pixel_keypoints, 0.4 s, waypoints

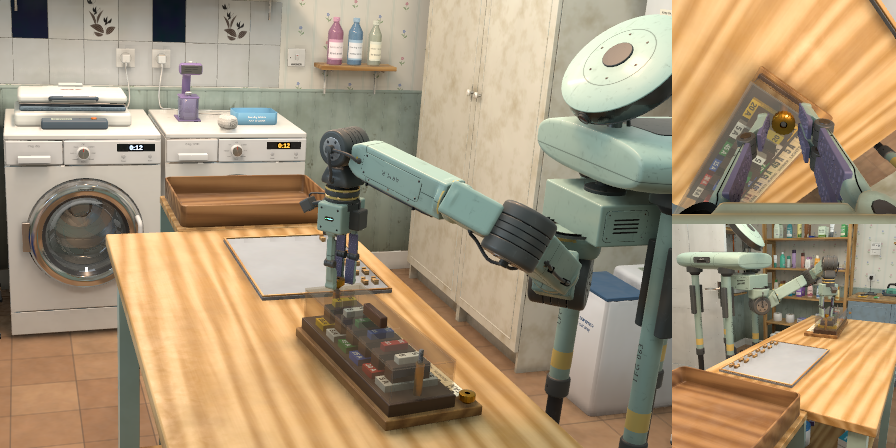R 4 97 1719, -5 96 29, 52 -22 82, 35. Base. Camera 708, 6 -96 -28

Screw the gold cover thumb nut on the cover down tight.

R504484500506584499495569501
